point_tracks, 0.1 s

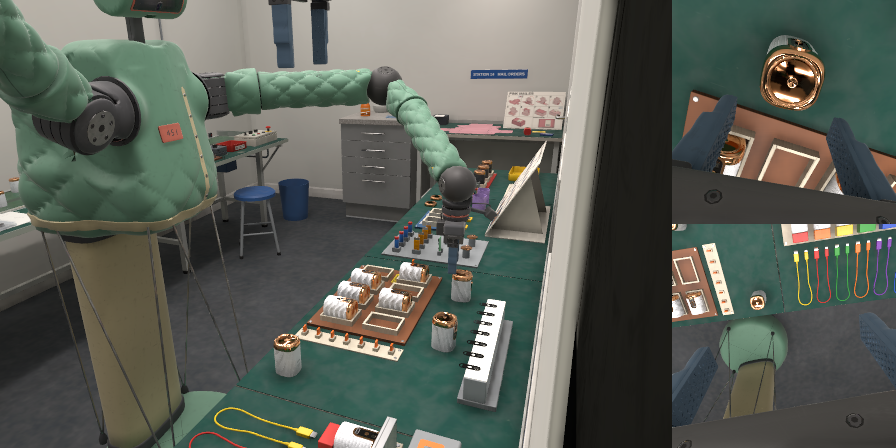R -43 -229 682, 3 94 33, -33 32 -89, 110. L 301 100 1278, 3 94 33, -29 32 -90, 70. Camera 624, -3 -94 -33
0: (298.5, -42.1, 0.642)
1: (320.4, 54.8, 0.740)
2: (283.0, 57.3, 0.625)
10: (454.6, 217.5, 1.239)
11: (451.0, 268.9, 1.238)
12: (453.6, 255.1, 1.319)

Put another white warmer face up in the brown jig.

0: (298.3, -42.1, 0.642)
1: (320.3, 54.9, 0.740)
2: (282.9, 57.3, 0.625)
10: (459.8, 221.4, 1.238)
11: (456.0, 272.9, 1.237)
12: (458.6, 258.8, 1.318)
